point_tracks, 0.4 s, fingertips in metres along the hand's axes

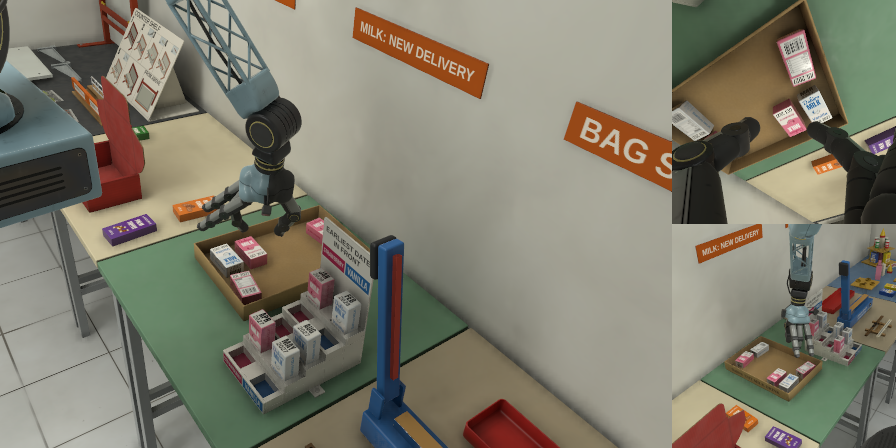R -165 4 1312, -17 69 70, -98 -11 -13, 56, tips 0 -41 176, 30 125 157, 0 38 178, -30 122 159. Camera 925, 8 -82 -57
0: (265.5, 185.1, 1.228)
1: (277.6, 226.7, 1.317)
2: (243.5, 223.1, 1.307)
3 thumb: (0.000, -0.041, 0.176)
4 index: (0.030, 0.125, 0.157)
5 middle: (0.000, 0.038, 0.178)
6 ring: (-0.030, 0.122, 0.159)

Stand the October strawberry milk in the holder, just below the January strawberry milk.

0: (258.7, 177.3, 1.303)
1: (268.0, 218.9, 1.389)
2: (236.2, 220.3, 1.361)
4 index: (0.030, 0.124, 0.158)
6 ring: (-0.030, 0.125, 0.157)
